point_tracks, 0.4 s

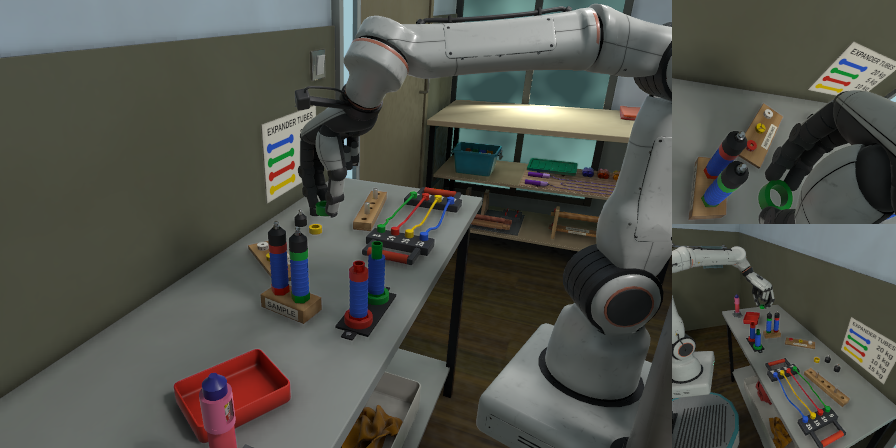R -20 -42 884, -1 91 41, -45 -37 81, 26, tips 21 40 176, 34 86 178, 9 89 177, -15 60 80, -31 60 72. Base. Camera 567, -1 -91 -41
0: (323.8, 132.8, 0.835)
1: (329.2, 203.8, 0.865)
2: (318.0, 195.2, 0.903)
3: (0.021, 0.040, 0.176)
4: (0.034, 0.086, 0.178)
5: (0.009, 0.089, 0.177)
6: (-0.015, 0.060, 0.080)
7: (-0.031, 0.060, 0.072)
base: (0.000, 0.000, 0.000)

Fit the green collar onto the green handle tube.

0: (368.0, 142.2, 0.885)
1: (369.5, 207.5, 0.922)
2: (363.7, 201.4, 0.949)
3: (0.022, 0.050, 0.174)
4: (0.033, 0.079, 0.176)
5: (0.009, 0.085, 0.176)
6: (-0.015, 0.061, 0.080)
7: (-0.030, 0.059, 0.073)
